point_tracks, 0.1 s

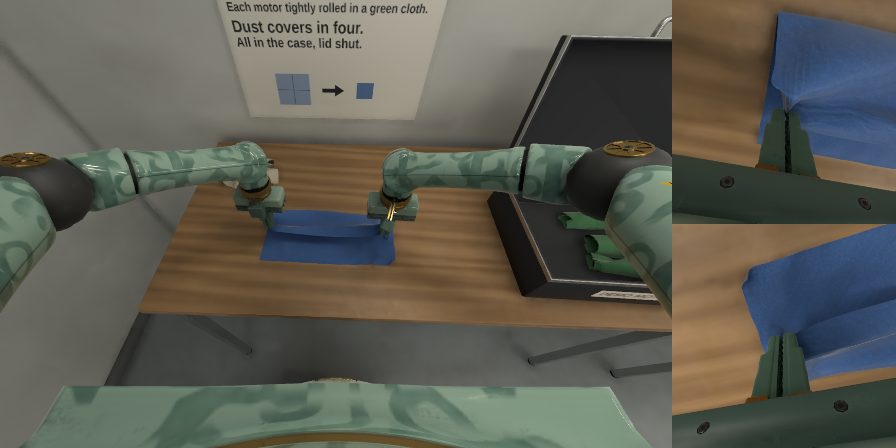R 129 15 670, -1 58 82, -100 -6 4, 2. L -183 -4 687, -1 59 81, 100 6 -3, 2. Base. Head 0 54. Camera 626, 0 -58 -81
0: (392.7, 198.8, 0.572)
1: (388.2, 228.9, 0.669)
2: (379.9, 228.4, 0.670)
10: (256.9, 190.8, 0.590)
11: (271.6, 221.6, 0.687)
12: (263.6, 221.1, 0.688)
base: (0.000, 0.000, 0.000)
head: (0.002, 0.949)

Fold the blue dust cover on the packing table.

0: (392.8, 207.9, 0.572)
1: (388.4, 236.8, 0.670)
2: (379.7, 236.2, 0.671)
10: (256.5, 199.6, 0.590)
11: (271.5, 229.2, 0.687)
12: (263.1, 228.6, 0.688)
